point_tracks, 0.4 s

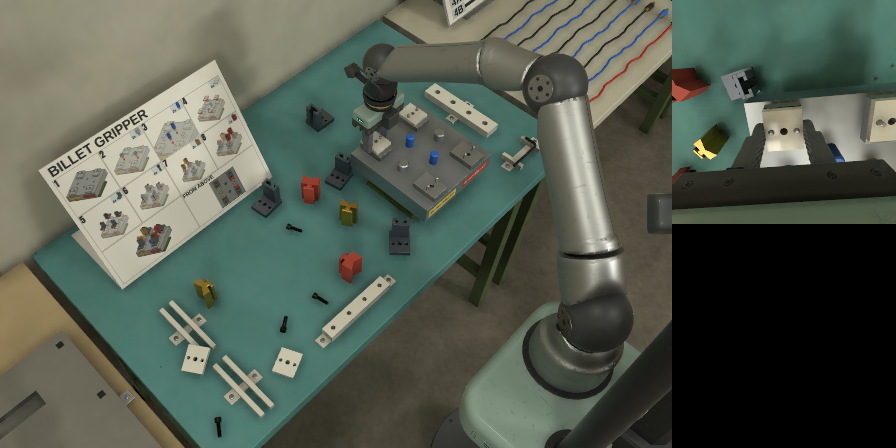R 88 -185 1504, 0 56 83, 71 -59 40, 43. Base. Camera 1251, 0 -57 -82
0: (378.1, 100.5, 1.405)
1: (365.2, 146.9, 1.492)
2: (384.7, 131.5, 1.517)
base: (0.000, 0.000, 0.000)

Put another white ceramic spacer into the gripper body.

0: (377.9, 102.3, 1.409)
1: (366.5, 147.2, 1.498)
2: (383.0, 134.2, 1.519)
